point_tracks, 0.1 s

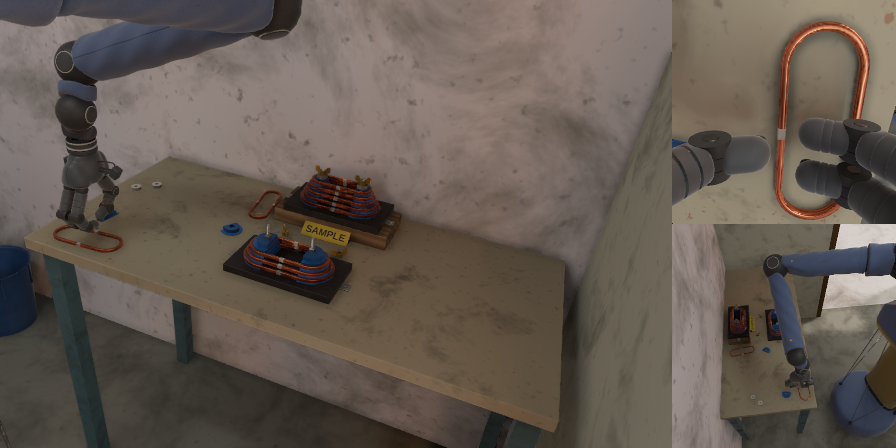R -552 -4 1230, -9 85 52, -31 47 -83, 17, tips 0 -20 159, 15 18 160, -15 19 160. Base. Camera 702, 9 -86 -51
0: (85.9, 174.1, 1.168)
1: (99.1, 217.6, 1.245)
2: (88.2, 225.0, 1.215)
3: (0.000, -0.020, 0.159)
4: (0.015, 0.018, 0.160)
5: (-0.015, 0.019, 0.160)
base: (0.000, 0.000, 0.000)

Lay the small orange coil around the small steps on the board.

0: (87.3, 180.9, 1.178)
1: (100.4, 223.7, 1.255)
2: (89.6, 231.2, 1.225)
3: (0.000, -0.021, 0.158)
4: (0.015, 0.019, 0.160)
5: (-0.015, 0.019, 0.161)
